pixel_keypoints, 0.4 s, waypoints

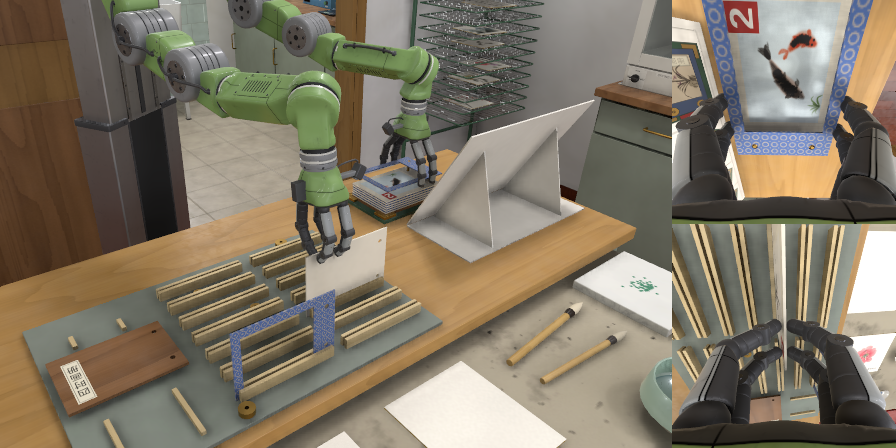R -17 44 985, 7 92 39, 61 27 -75, 4, tips 19 -10 147, 18 11 147, -18 10 147, -18 -10 147. L 175 -133 1424, -3 87 48, -61 -40 69, 119, tips 19 68 148, 18 -67 147, -18 -67 147, -18 68 147. Base. Camera 651, 2 -87 -49

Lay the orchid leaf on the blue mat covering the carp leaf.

R483437499485533497492539501t500506498i500492498m500491497r500508497 L573362508552418504587443511t500491502i500514503m500514503r500485503 B500500500
